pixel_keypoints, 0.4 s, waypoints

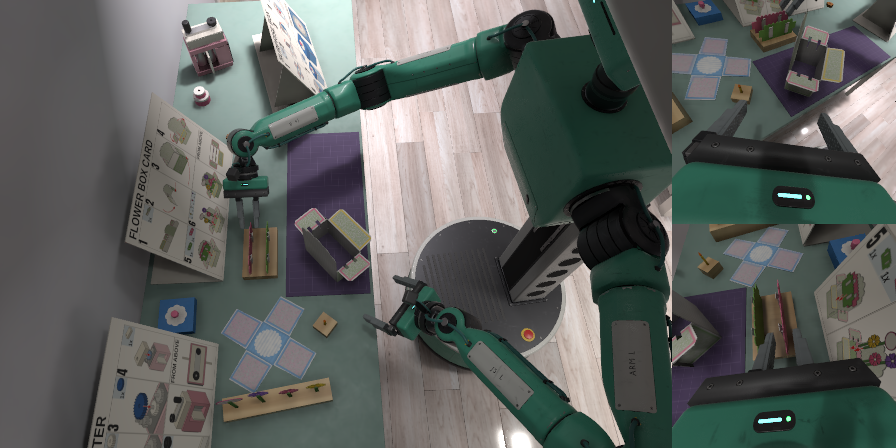R -227 -2 1255, 4 97 25, -100 5 -3, 26. L 110 171 1091, -61 -15 78, 62 -71 35, 106. Base. Camera 1989, -2 -45 -89

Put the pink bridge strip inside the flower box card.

R410436502422502502404503502 L586634500562580500531642500 B500500500
